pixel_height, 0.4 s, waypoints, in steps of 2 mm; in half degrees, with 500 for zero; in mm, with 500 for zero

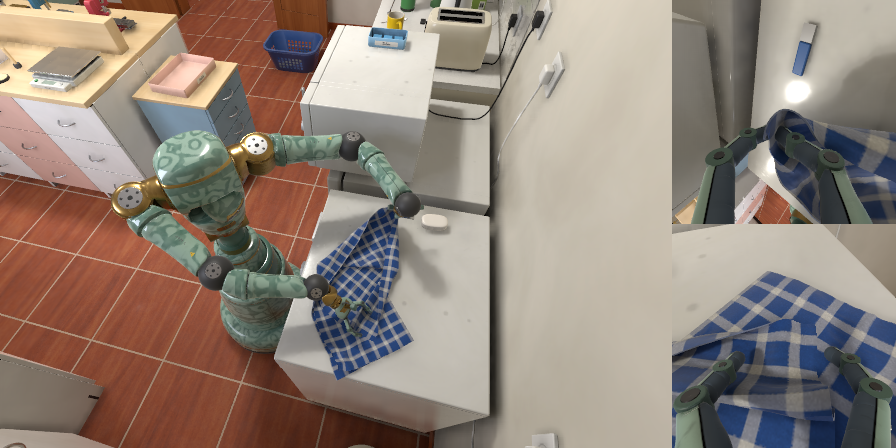R 48 910 291, 73 59 -35, -44 0 -90, 57, tips 0 -34 96, 0 34 96. L 159 864 634, -5 84 53, -6 53 -85, 0, tips 0 -2 94, 0 -11 96. Camera 1784, -3 83 56, 100 3 0

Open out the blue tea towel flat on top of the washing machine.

R365323436497500493475t500512500i500486500 L394209460t500486489i500526484
